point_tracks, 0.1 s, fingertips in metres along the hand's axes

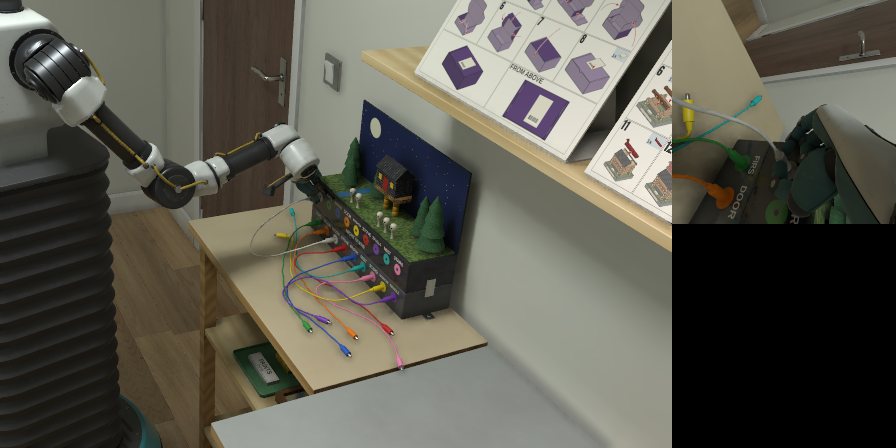R -55 -64 2148, 44 63 64, -45 -46 77, 1, tips 20 35 108, 19 56 107, 6 45 63, -10 43 56, -22 42 51. Base. Camera 1067, 8 -88 -47
0: (291.3, 166.0, 2.072)
1: (315.3, 199.6, 2.140)
2: (311.7, 196.0, 2.156)
3 thumb: (0.020, 0.035, 0.108)
4 index: (0.019, 0.056, 0.107)
5 middle: (0.006, 0.045, 0.063)
6 ring: (-0.010, 0.043, 0.056)
7 little: (-0.022, 0.042, 0.051)
base: (0.000, 0.000, 0.000)

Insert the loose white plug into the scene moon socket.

0: (293.3, 166.0, 2.072)
1: (317.4, 199.5, 2.141)
2: (314.0, 196.1, 2.156)
3 thumb: (0.023, 0.065, 0.084)
4 index: (0.026, 0.030, 0.086)
